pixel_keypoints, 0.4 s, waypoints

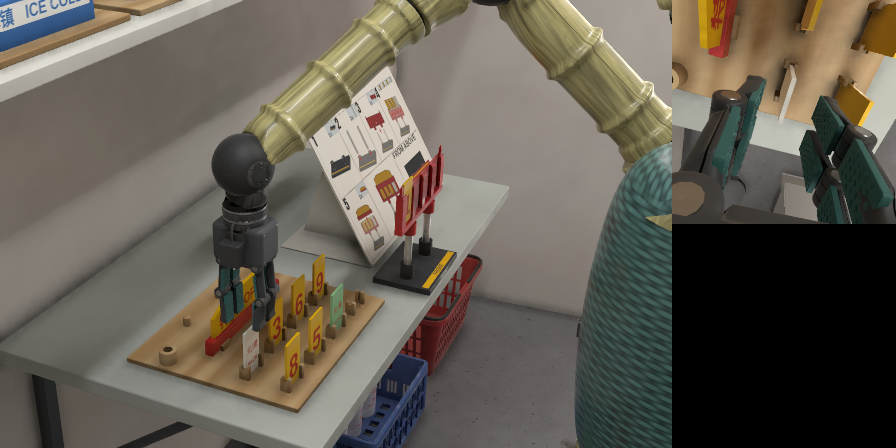R -130 125 1401, -2 90 44, 91 20 -36, 40. Base. Camera 866, 2 -89 -45

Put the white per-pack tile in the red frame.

R410548511395647511429661511 B500500500
